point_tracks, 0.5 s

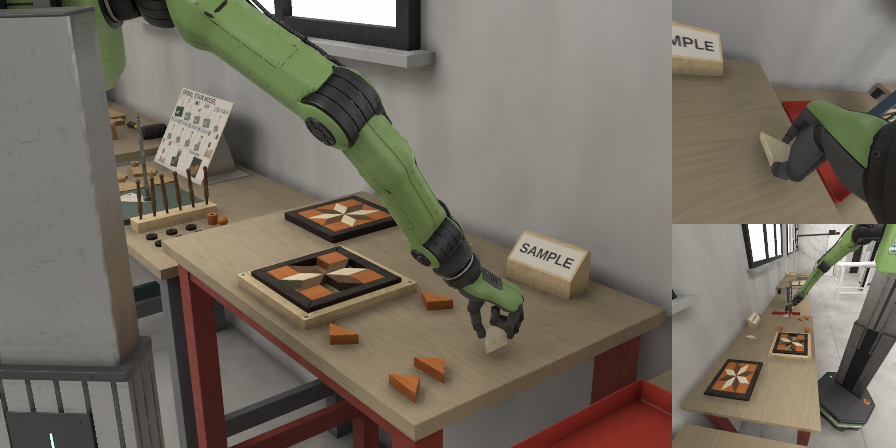R 274 184 1330, 6 85 52, 99 0 -13, 18, tips 15 23 124, 15 69 125, 6 43 65, -10 42 57. Base. Camera 683, -4 -94 -34
0: (498.5, 273.2, 1.267)
1: (483.9, 330.2, 1.332)
2: (506.6, 330.7, 1.327)
3: (0.015, 0.023, 0.124)
4: (0.015, 0.069, 0.125)
5: (0.006, 0.043, 0.065)
6: (-0.010, 0.042, 0.057)
base: (0.000, 0.000, 0.000)

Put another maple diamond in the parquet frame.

0: (459.5, 227.3, 1.325)
1: (450.6, 286.8, 1.382)
2: (463.8, 286.0, 1.382)
3: (0.016, 0.038, 0.121)
4: (0.017, 0.056, 0.121)
5: (0.006, 0.044, 0.063)
6: (-0.010, 0.043, 0.056)
